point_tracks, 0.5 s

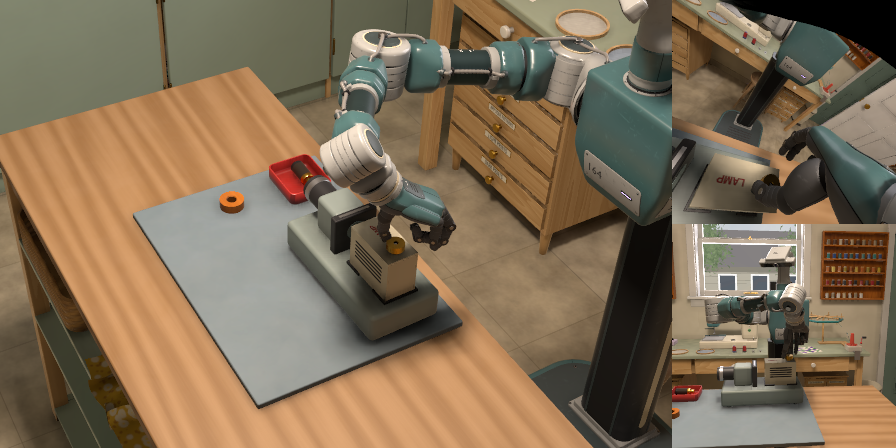R 116 28 1707, -3 76 65, 97 -14 20, 51, tips 39 15 122, 24 81 125, 6 81 125, -10 40 66, -22 39 60. Base. Camera 1304, 3 -76 -65
0: (416.7, 180.0, 1.628)
1: (388.6, 244.9, 1.700)
2: (433.0, 238.1, 1.714)
3: (0.039, 0.015, 0.122)
4: (0.024, 0.081, 0.125)
5: (0.006, 0.081, 0.125)
6: (-0.010, 0.040, 0.066)
7: (-0.022, 0.039, 0.060)
base: (0.000, 0.000, 0.000)

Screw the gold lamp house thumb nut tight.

0: (399.4, 176.1, 1.636)
1: (371.9, 241.4, 1.706)
2: (416.8, 234.2, 1.721)
3: (0.016, 0.014, 0.125)
6: (-0.010, 0.041, 0.066)
7: (-0.021, 0.039, 0.059)
base: (0.000, 0.001, 0.004)
